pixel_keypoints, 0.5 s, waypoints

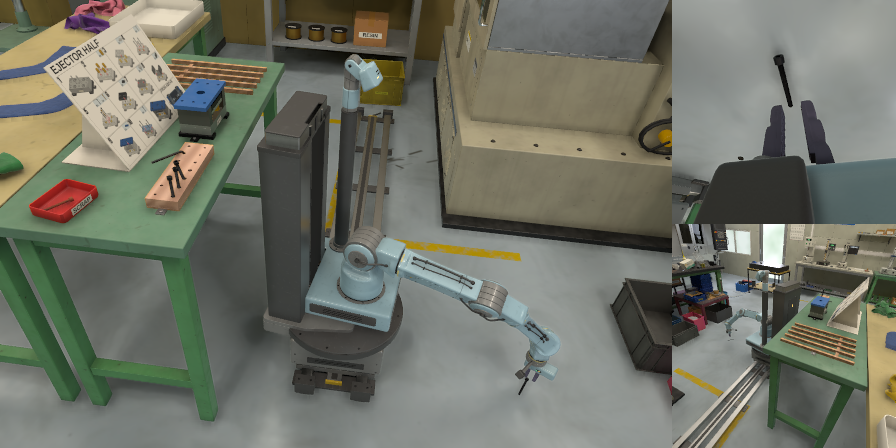R 693 543 1795, -4 78 63, 79 41 -45, 18. Base. Camera 1597, 4 -77 -63

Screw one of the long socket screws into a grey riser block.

R697690518681715518694726516
